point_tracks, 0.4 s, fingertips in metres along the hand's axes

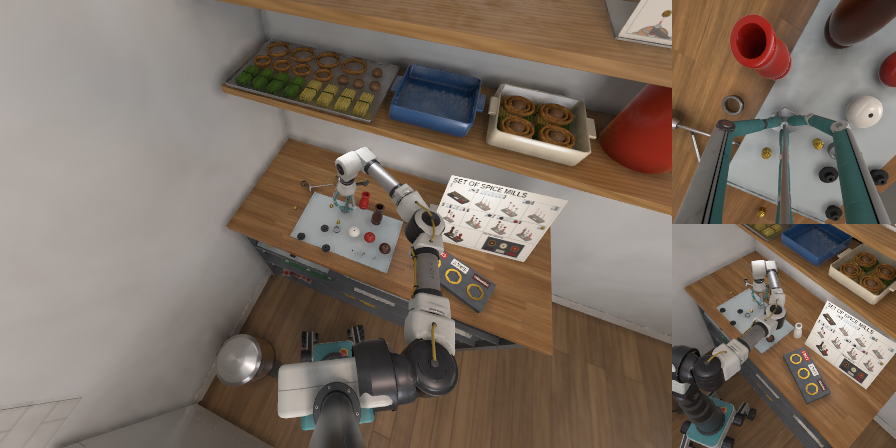R 47 -78 1157, 1 48 88, -37 82 -45, 10, tips 0 -10 199, 10 7 199, -10 6 199. Base. Camera 1010, 0 -48 -88
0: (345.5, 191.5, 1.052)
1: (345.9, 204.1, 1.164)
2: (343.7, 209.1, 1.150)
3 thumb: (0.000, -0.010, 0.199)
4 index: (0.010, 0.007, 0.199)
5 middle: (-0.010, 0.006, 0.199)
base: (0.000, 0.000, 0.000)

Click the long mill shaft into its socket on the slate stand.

0: (352.0, 194.3, 0.989)
1: (351.4, 208.2, 1.099)
2: (349.7, 211.6, 1.090)
3 thumb: (0.000, 0.005, 0.193)
4 index: (-0.009, -0.005, 0.190)
5 middle: (0.009, -0.005, 0.190)
base: (0.000, 0.000, 0.001)
